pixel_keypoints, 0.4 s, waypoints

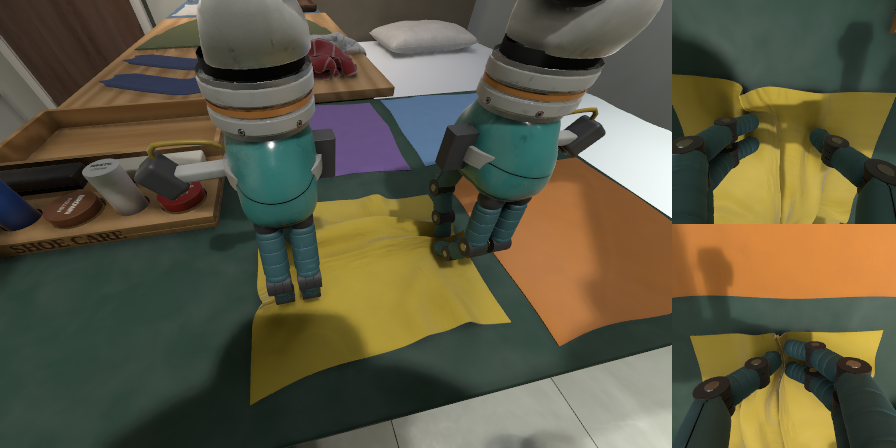R 126 14 285, 0 66 75, 21 73 -65, 1, tips 0 -10 146, 12 8 146, -12 8 146. L -43 34 263, -1 67 75, -21 -73 65, 46, tips 0 32 145, 12 -31 147, -12 -31 147. Base. Head -12 48. Camera 1042, 0 -67 -74

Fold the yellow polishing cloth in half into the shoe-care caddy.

R663373501607510496615527506t500500500i500499500m500499500 L439412533455516525462599518t500499500i500500500m500500500 B500500500
